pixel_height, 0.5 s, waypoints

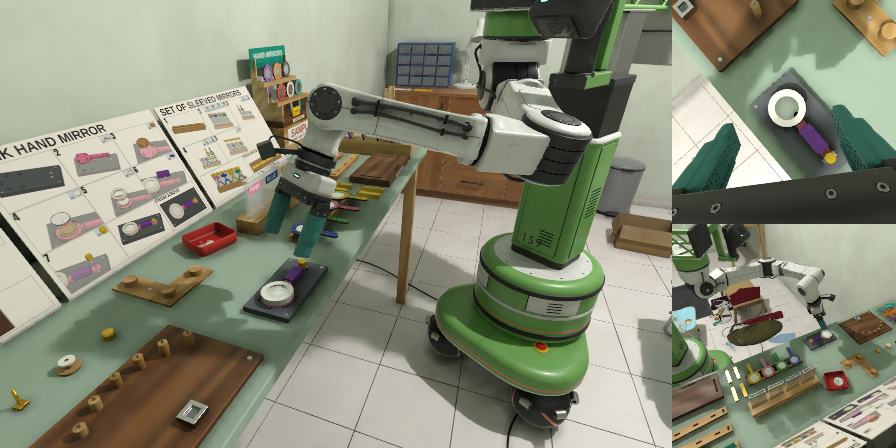R -89 328 588, -37 89 -27, -59 0 81, 94. Camera 456, -1 46 89, 100 1 0

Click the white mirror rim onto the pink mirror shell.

R292228140500501500500
